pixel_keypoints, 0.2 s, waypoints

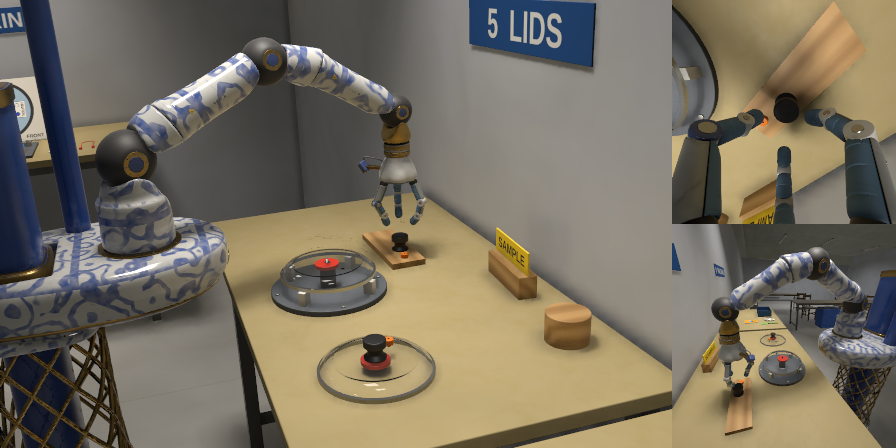R 148 -16 1726, 6 94 33, 88 -21 43, 53, tips 0 -35 146, 30 18 146, -30 17 147. Base. Camera 667, -7 -94 -33

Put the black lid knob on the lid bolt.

R560432509548511508576499509t500500500i500500500m500500500 B500500500
